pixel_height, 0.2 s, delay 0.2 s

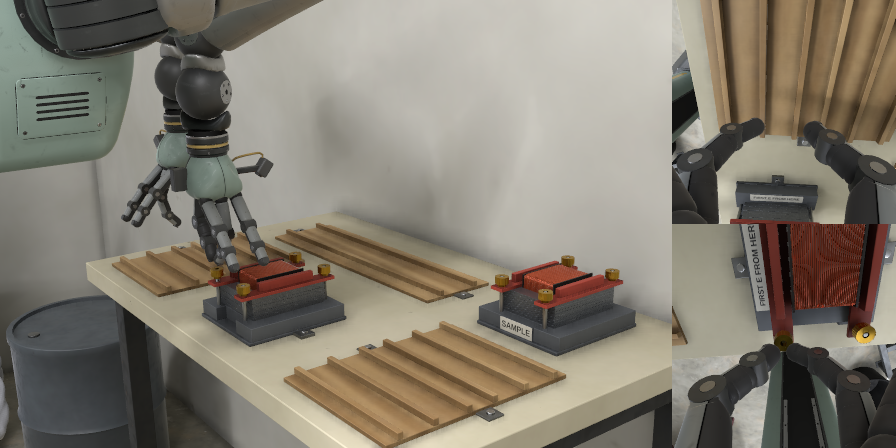R -187 369 1203, 0 100 1, 56 0 -83, 4, tips 0 -12 145, 23 103 129, 0 10 146, -23 103 129. L -262 370 1430, 0 100 0, 83 0 56, 33, tips 0 26 145, 23 -102 129, 0 -25 147, -23 -102 129. Base. Camera 470, -1 27 96, 100 3 0

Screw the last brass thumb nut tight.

R215252100500466500498t500501500i500500500m500498500r500499500 L189214100500500500501t500500500i500500500m500500500r500500500 B500500500
